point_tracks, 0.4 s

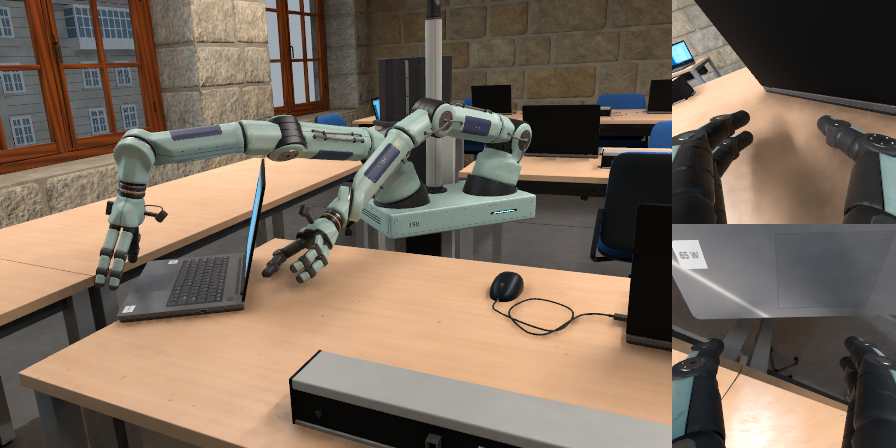R -508 102 1296, -22 95 23, 5 24 -97, 152, tips 0 -92 177, 15 90 178, -15 90 178. L -119 108 1275, -55 58 -60, -70 6 71, 88, tips 0 56 177, 15 -54 178, -15 -54 178. Camera 475, -5 -96 -27
0: (126.9, 217.8, 1.268)
1: (131.4, 255.2, 1.379)
2: (107.4, 278.5, 1.212)
3: (0.000, -0.092, 0.177)
4: (0.015, 0.090, 0.178)
5: (-0.015, 0.090, 0.178)
10: (313.6, 238.6, 1.347)
11: (269.5, 269.4, 1.313)
12: (299.0, 269.4, 1.237)
13: (0.000, 0.056, 0.177)
14: (0.015, -0.054, 0.178)
15: (-0.015, -0.054, 0.178)

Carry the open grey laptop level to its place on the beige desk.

0: (128.5, 226.8, 1.275)
1: (135.0, 263.4, 1.386)
2: (111.7, 288.1, 1.220)
10: (305.9, 239.2, 1.347)
11: (261.7, 270.6, 1.315)
12: (291.4, 270.1, 1.236)
13: (0.000, 0.058, 0.177)
14: (0.015, -0.055, 0.178)
15: (-0.015, -0.055, 0.178)
